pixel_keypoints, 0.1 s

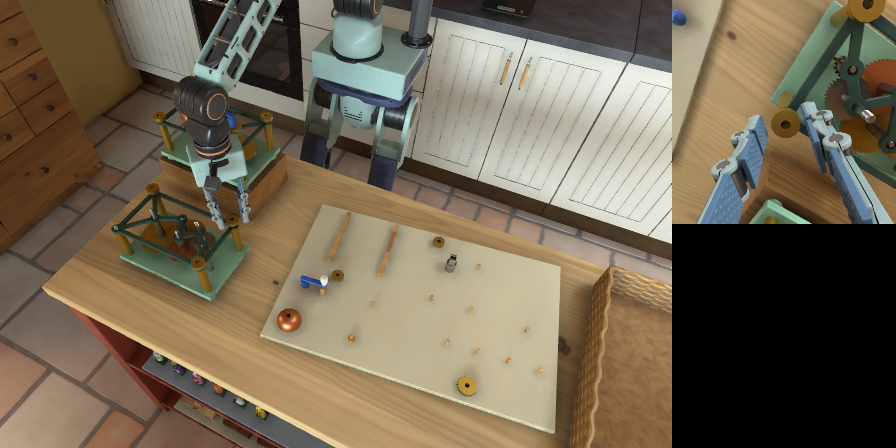R -219 -18 967, 1 66 75, -93 28 -24, 38. Base. Camera 1703, 1 -63 -77

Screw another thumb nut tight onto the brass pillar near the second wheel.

R383424500406475508385499493
